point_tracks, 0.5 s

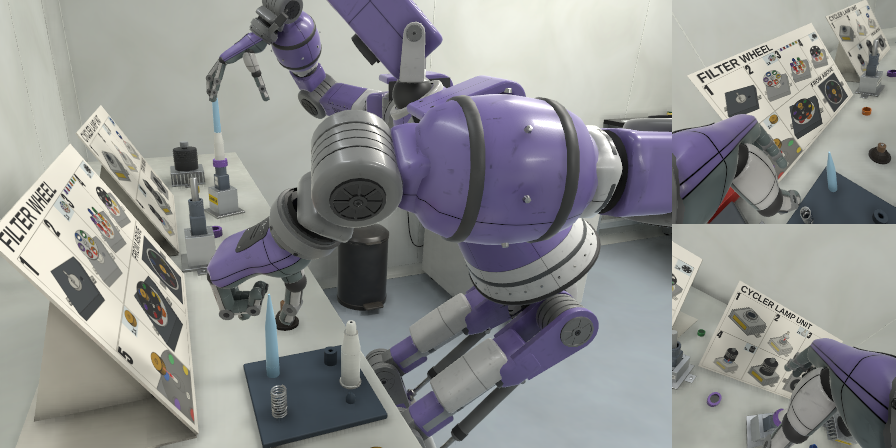R -219 -289 1093, 0 93 36, -100 3 -8, 96, tips 15 -12 123, 21 106 124, 4 106 125, -13 107 122. L -77 94 520, 5 79 61, 98 7 -17, 18, tips 15 -23 124, 15 -71 126, 7 -43 74, -10 -40 66. Base. Camera 423, 0 -93 -36
0: (234.4, 38.4, 1.051)
1: (264.0, 95.0, 1.098)
2: (212.1, 95.3, 1.088)
3: (0.015, -0.012, 0.123)
4: (0.021, 0.106, 0.124)
5: (0.004, 0.106, 0.125)
6: (-0.013, 0.107, 0.122)
10: (246.0, 222.4, 0.447)
11: (281.0, 312.2, 0.517)
12: (246.8, 308.4, 0.524)
13: (0.015, -0.023, 0.124)
14: (0.015, -0.071, 0.126)
15: (0.007, -0.043, 0.074)
16: (-0.010, -0.040, 0.066)
base: (0.000, 0.000, 0.000)

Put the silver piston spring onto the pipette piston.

0: (234.3, 38.5, 1.051)
1: (263.9, 95.0, 1.098)
2: (212.0, 95.4, 1.088)
10: (254.2, 279.8, 0.449)
11: (288.3, 361.2, 0.519)
12: (254.2, 357.3, 0.526)
13: (0.015, -0.024, 0.124)
14: (0.015, -0.070, 0.126)
16: (-0.010, -0.041, 0.065)
